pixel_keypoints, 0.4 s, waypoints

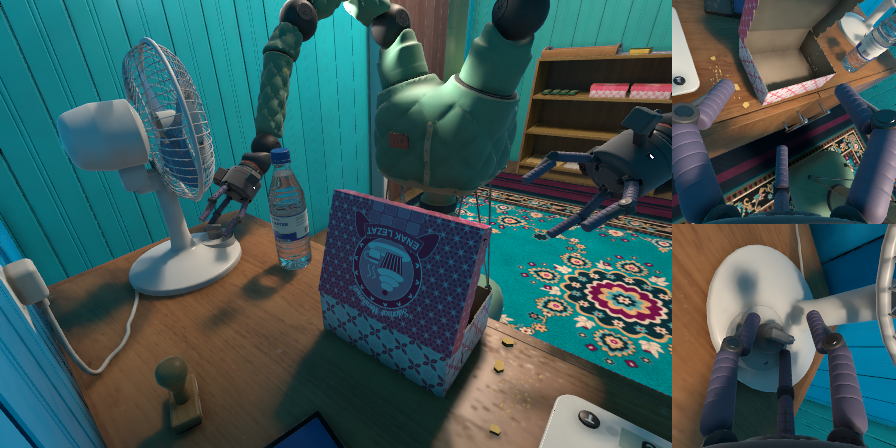R -276 3 754, -40 81 -43, -30 -56 -77, 54. L 297 -12 464, -82 56 10, -53 -82 20, 102. Camera 401, -7 -88 -46

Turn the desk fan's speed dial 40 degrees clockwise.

R406437502386510498369484505 L790411500
